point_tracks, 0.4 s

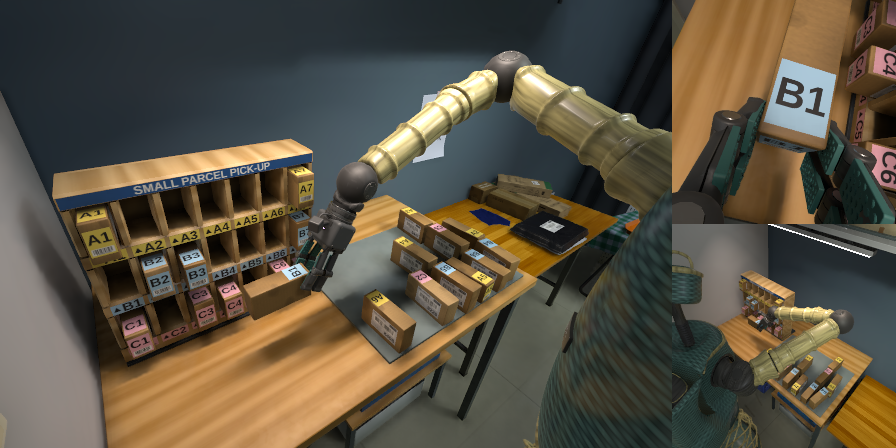R -63 115 721, -47 87 16, -57 -44 70, 42. Base. Camera 649, 4 -86 -51
0: (331.5, 228.1, 0.701)
1: (313.6, 283.4, 0.699)
2: (299.2, 267.9, 0.742)
base: (0.000, 0.000, 0.000)

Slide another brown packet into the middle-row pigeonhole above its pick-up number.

0: (311.0, 246.1, 0.629)
1: (281.6, 300.8, 0.641)
2: (278.2, 281.5, 0.689)
